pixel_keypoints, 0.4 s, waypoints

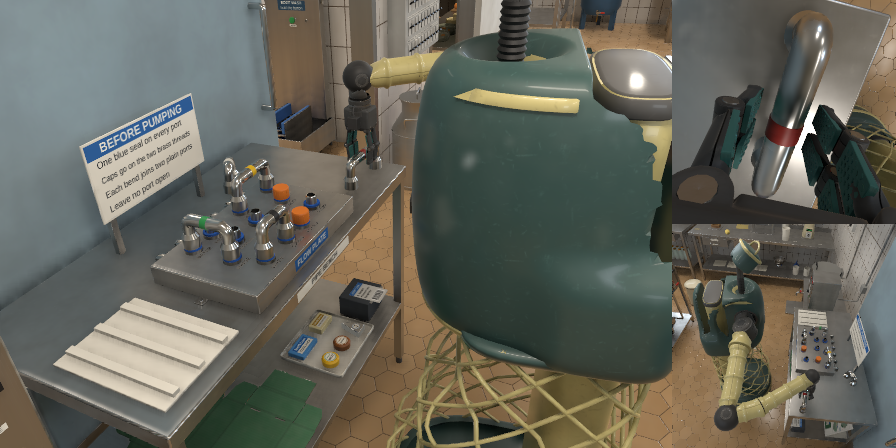R 78 -204 1657, 7 86 51, 86 21 -47, 50. Base. Camera 750, -6 -86 -51

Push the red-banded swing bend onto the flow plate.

R523337500520393495531396505 B500500500
